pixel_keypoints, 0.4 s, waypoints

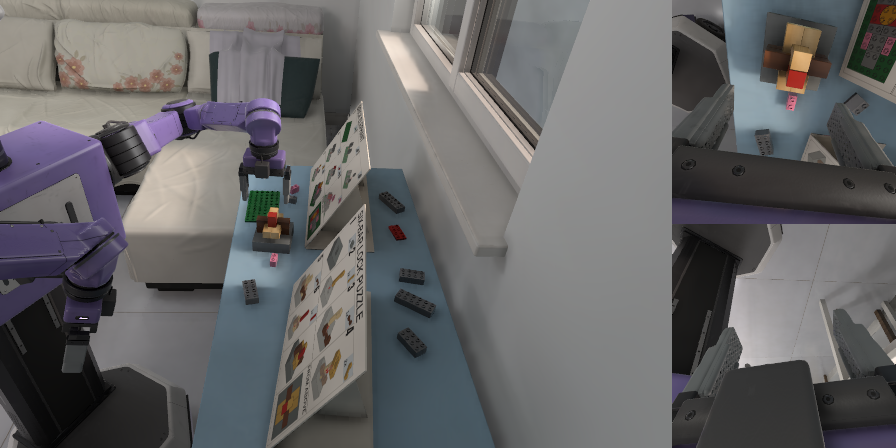R -447 201 793, -39 79 46, 32 59 -74, 94. L -178 -72 1168, -6 80 60, 100 8 0, 93. Base. Camera 822, 7 -80 -60

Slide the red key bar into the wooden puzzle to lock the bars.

R251597500 L417373472443441474396435474 B500500500
